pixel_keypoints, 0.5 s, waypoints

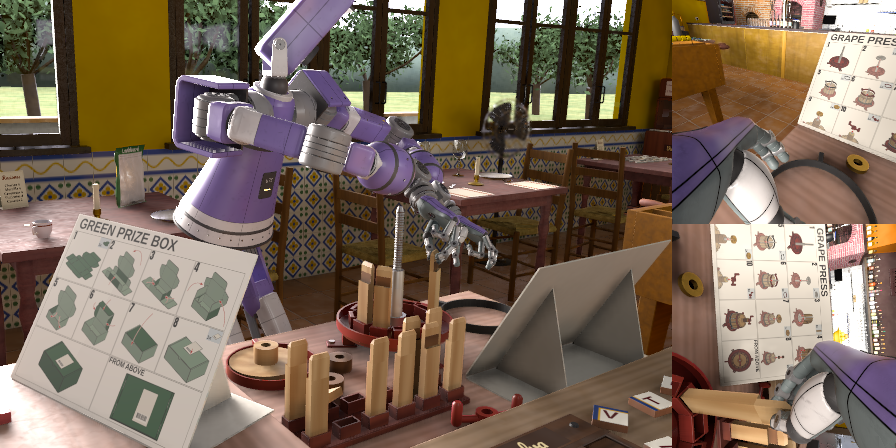R 220 70 1496, -31 83 -46, 90 10 -42, 2, tips 15 37 124, 24 53 125, 6 54 125, -10 36 60. L 362 102 1793, -8 92 -38, -100 -5 8, 68, tips 15 -5 125, 24 -88 125, 6 -88 125, -10 -41 65. Base. Camera 616, 3 -98 -22

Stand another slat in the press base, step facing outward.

R611483501594549500601551502t506539477i495481490m498482489r500500500 L635494500616555500653558500t500500500i500500500m500499500r500500500 B500500500
